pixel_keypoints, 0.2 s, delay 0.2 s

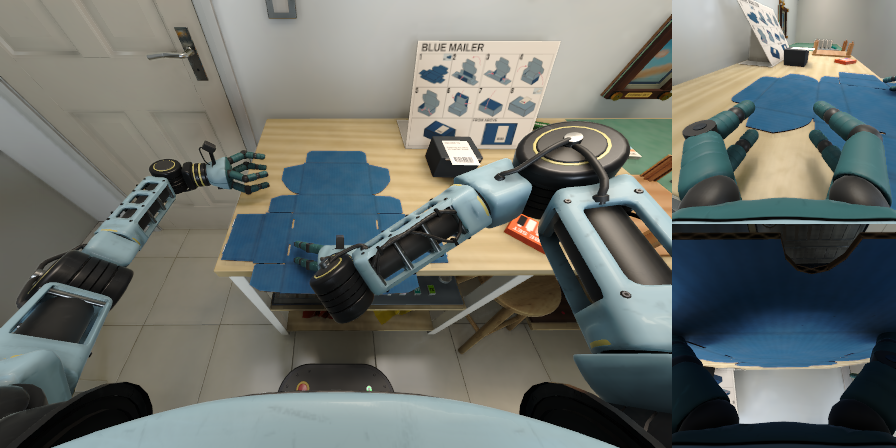R 6 64 524, -1 -10 99, -100 0 -1, 112, tips 19 -97 110, 19 94 113, -19 93 114, -19 -95 113. L -205 -148 622, 95 -14 28, 28 76 -58, 60, tips 19 38 131, 19 -38 131, -19 -38 131, -19 38 131. Base. Head 0 53. Camera 1268, 0 -60 -80

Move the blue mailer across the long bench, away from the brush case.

R503596445531564456473565459t503506505i500498502m500501499r500500500 L379424500427434496425405504t500500500i500500500m500500500r500500500 B500500500
